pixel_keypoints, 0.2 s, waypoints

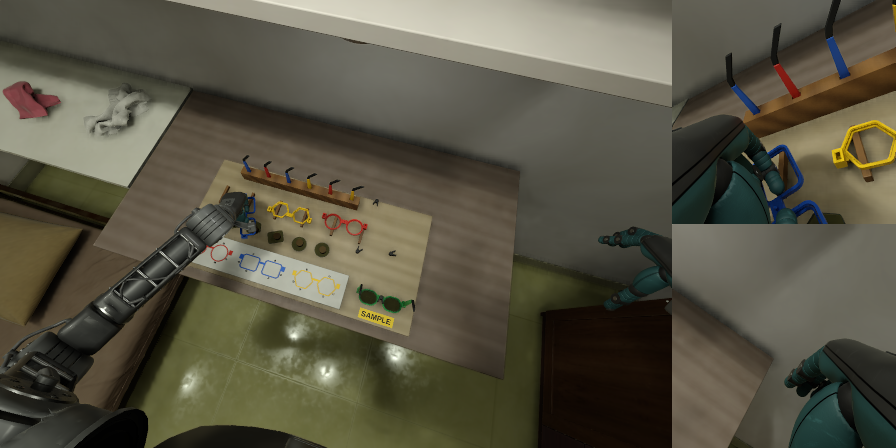R 477 81 483, 0 36 93, 30 -89 35, 96, tips 15 -12 123, 21 106 124, 4 106 125, -13 107 122. L -266 -23 832, 2 37 93, 8 93 -37, 7, tips 18 -31 107, 18 -62 108, 6 -45 63, -10 -43 56. Base. Head 17 69. Camera 821, 0 -36 -93

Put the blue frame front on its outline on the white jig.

R852541500t500500500 L399479482412508486416501481t500494497i501507497m500500500r500500500 B500499500
